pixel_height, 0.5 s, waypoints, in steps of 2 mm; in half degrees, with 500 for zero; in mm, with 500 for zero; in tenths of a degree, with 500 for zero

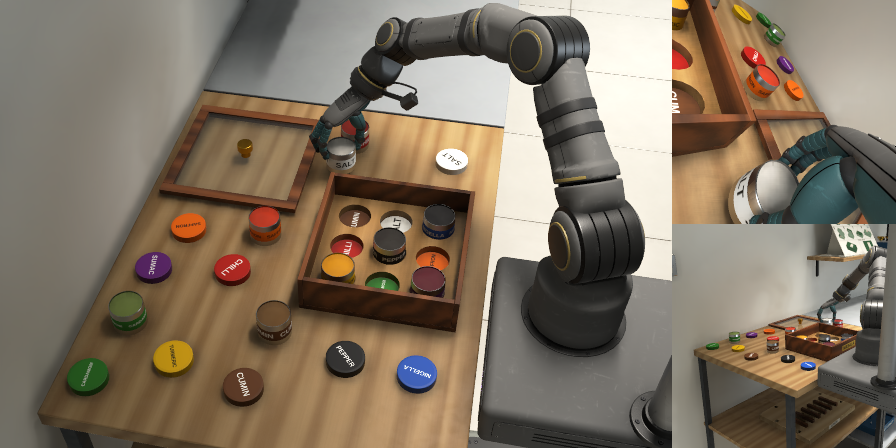R 3 1003 1161, 0 100 0, -95 0 -32, 45, tips 13 10 104, 18 68 105, 4 68 105. Base. Camera 1887, 0 72 70, 100 1 0

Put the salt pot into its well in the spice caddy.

R366143474500487500485t501521496i499486498m500491498 B500500500
